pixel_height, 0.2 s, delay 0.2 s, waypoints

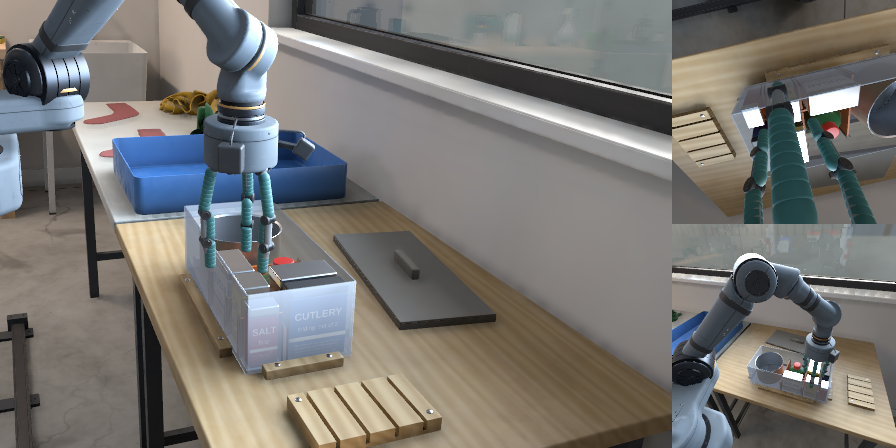R -117 402 965, -1 100 3, -82 -2 58, 71. Base. Camera 554, 2 34 94, 100 -5 0

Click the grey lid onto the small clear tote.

R269230175501455491551 B500499500
